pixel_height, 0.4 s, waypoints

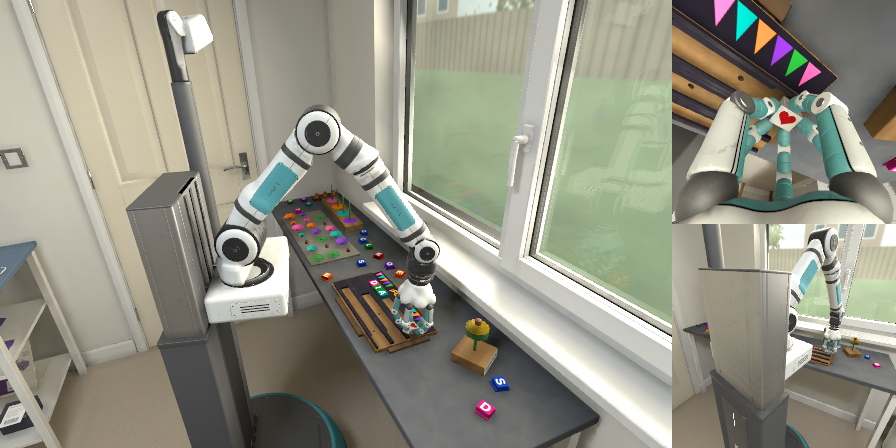R 179 736 864, -10 99 -4, 4 -4 -100, 30, tips 0 -22 146, 22 -7 147, 14 19 147, -14 19 146, -22 -7 147. Base. Camera 776, -2 42 91, 100 6 0

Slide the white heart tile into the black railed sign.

R412325036504500492485t500507497i489504494m496491496r505491495l510504495 B500500500
